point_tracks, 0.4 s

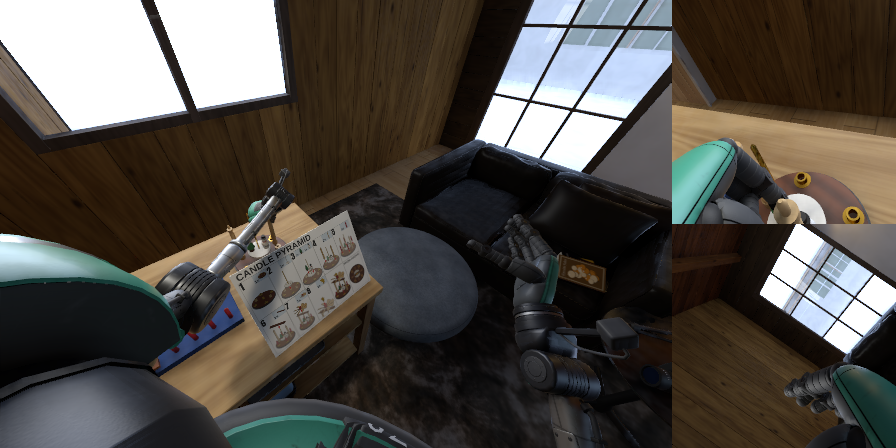R 304 17 423, -46 -71 53, 89 -38 26, 96, tips 15 -12 123, 21 106 124, 4 106 125, -13 107 122, -28 104 102. L -249 -16 821, 5 45 89, 99 11 -11, 4, tips 15 -32 124, 16 -58 126, 6 -45 63, -10 -43 56, -22 -42 50. Base. Head 22 43. Camera 766, 0 -73 -68
0: (559.0, 287.0, 0.359)
1: (473.8, 244.5, 0.408)
2: (516.8, 220.5, 0.438)
3: (0.015, -0.012, 0.123)
4: (0.021, 0.106, 0.124)
5: (0.004, 0.106, 0.125)
6: (-0.013, 0.107, 0.122)
7: (-0.028, 0.104, 0.102)
10: (255.1, 201.1, 0.714)
11: (270.2, 219.1, 0.820)
12: (263.9, 218.4, 0.822)
13: (0.015, -0.032, 0.124)
14: (0.016, -0.058, 0.126)
15: (0.006, -0.045, 0.063)
16: (-0.010, -0.043, 0.056)
17: (-0.022, -0.042, 0.050)
base: (0.000, 0.000, 0.000)
head: (0.384, 0.749)

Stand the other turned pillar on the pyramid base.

0: (559.0, 287.0, 0.359)
1: (473.7, 244.6, 0.407)
2: (516.7, 220.5, 0.438)
10: (257.2, 201.9, 0.747)
11: (271.7, 219.0, 0.852)
12: (266.8, 218.3, 0.855)
13: (0.017, -0.047, 0.119)
14: (0.018, -0.042, 0.120)
17: (-0.021, -0.041, 0.051)
base: (0.000, 0.000, -0.001)
